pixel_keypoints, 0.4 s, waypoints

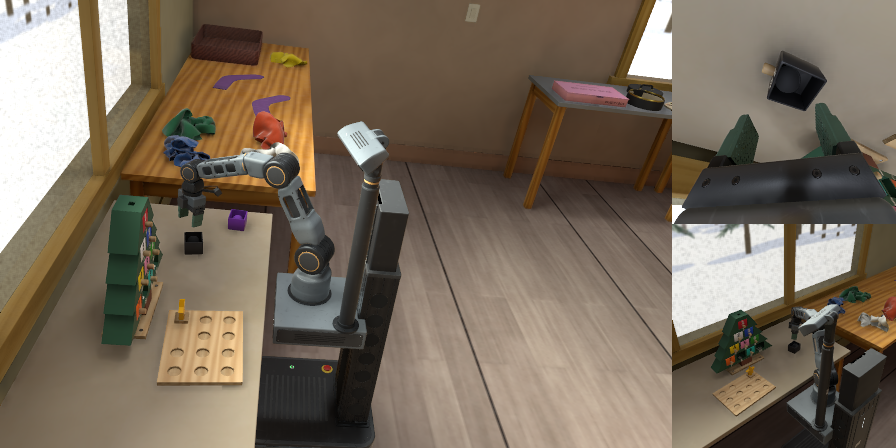R -528 -20 2126, -18 87 45, 72 43 -54, 71. Base. Camera 1261, 13 -85 -51

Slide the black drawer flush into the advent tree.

R349435514337475504356485518 B500500500
